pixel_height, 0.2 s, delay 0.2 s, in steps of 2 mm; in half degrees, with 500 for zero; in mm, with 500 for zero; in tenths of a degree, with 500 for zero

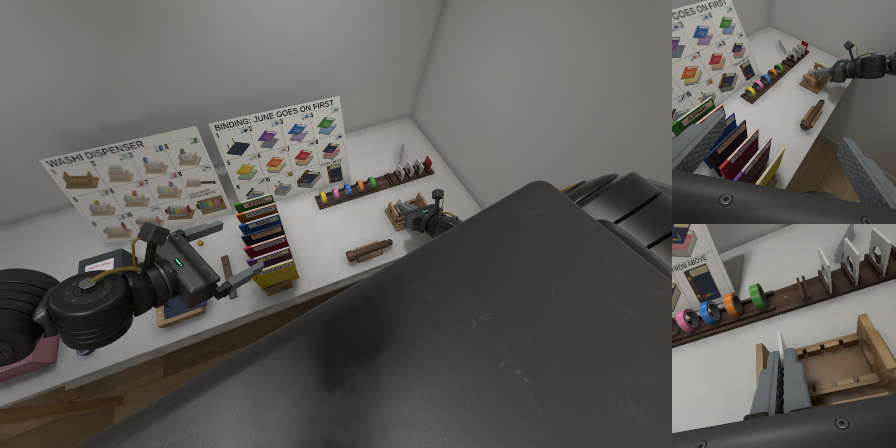R 229 733 484, -36 54 76, 93 11 36, 3. L -187 447 204, 55 53 65, 74 6 -67, 110. Base. Camera 1606, 0 87 49, 100 0 0

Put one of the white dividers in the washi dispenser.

R403207435499500488497 L235246579 B500500500
